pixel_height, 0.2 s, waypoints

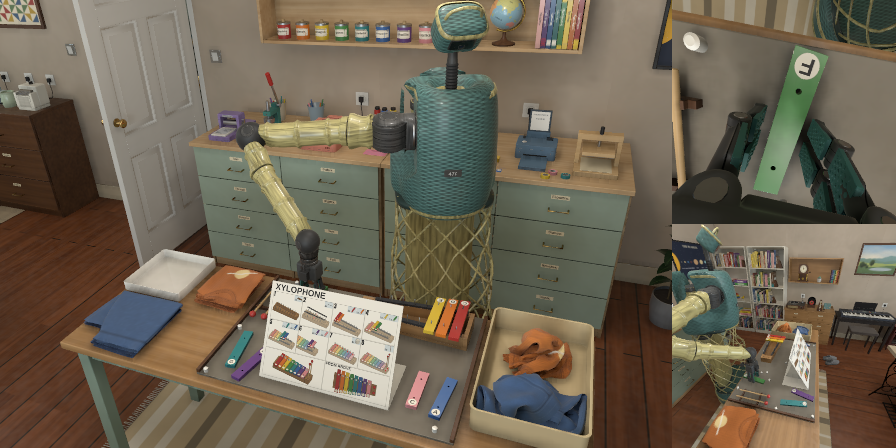R -148 1232 1716, 0 100 1, 87 1 -49, 51. Base. Camera 1266, -2 48 88, 100 5 0

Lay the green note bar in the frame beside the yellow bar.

R311294035500500500460 B500500500
